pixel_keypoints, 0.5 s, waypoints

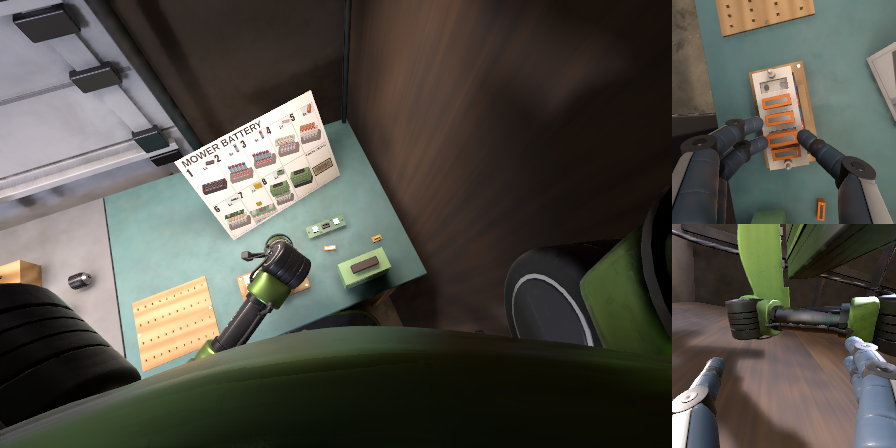R 229 248 459, 3 -25 -97, 9 97 -24, 126, tips 0 -75 146, 12 74 147, -12 74 147. L -170 125 826, -29 47 83, -11 -88 46, 33, tips 0 23 147, 12 -31 147, -12 -24 146. Base. Head -7 68. Camera 1794, 0 -37 -93

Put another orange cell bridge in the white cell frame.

R617718500t500500500i500500500m500500500 L443543514438558508438578517t500494499i500500500m500509498 E500500
